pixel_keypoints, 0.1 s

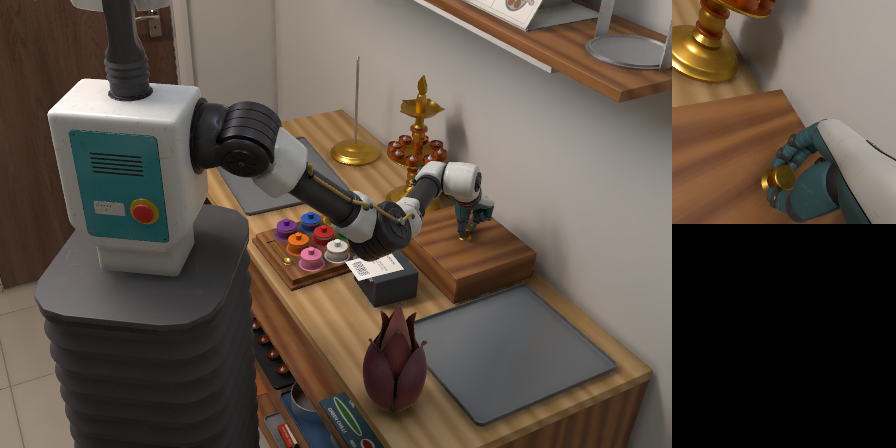R 314 13 1855, -1 83 55, 51 -47 72, 17, tips 15 30 125, 24 62 126, 6 63 126, -10 40 66, -21 39 59. Base. Camera 1924, 2 -83 -56

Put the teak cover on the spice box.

R633443500625509503629503497t502522493i498491497m500491496r500500497l501500497 B500500500
